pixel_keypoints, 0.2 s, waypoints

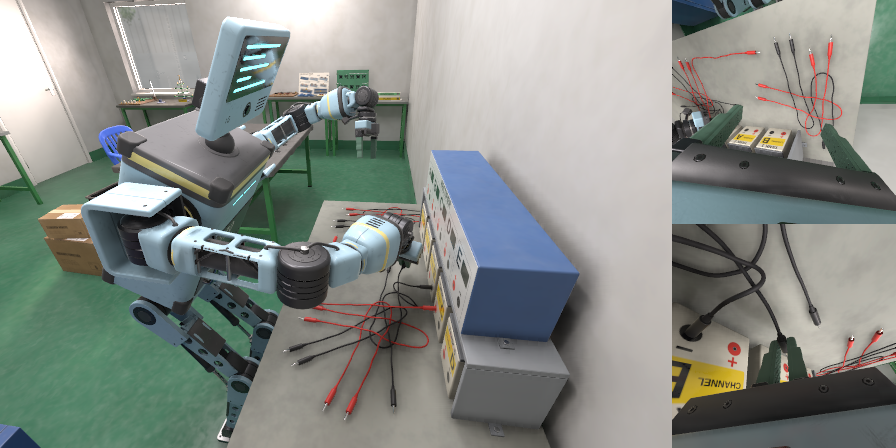R 211 118 947, 30 51 81, -84 -25 47, 11. L 118 -262 1178, 2 98 18, 50 -17 85, 110. Base. Camera 1444, -3 -86 -51

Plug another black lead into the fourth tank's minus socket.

R555528442569562439564557438 L530347499537397500522396500 B500500500
